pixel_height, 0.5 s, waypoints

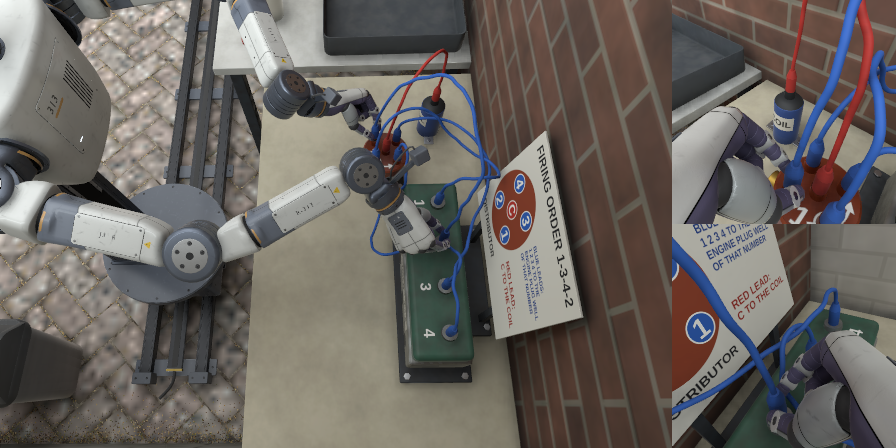R 179 855 304, 64 75 14, 21 0 -98, 3, tips 13 34 124, 17 60 125, 7 45 62, -10 43 56, -22 41 51. L 51 872 555, 52 77 -36, -57 -1 -82, 3, tips 16 -34 124, 17 -60 126, 7 -45 63, -10 -43 56, -22 -42 51. Base. Camera 1031, -3 93 36, 100 3 0

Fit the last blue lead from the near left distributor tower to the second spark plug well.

R441236163500500500497t504528488i504472487m500499501r500500499l501499501 L372132147500500500497t504472488i504528487m500500500r500500500l500500500 B500500500
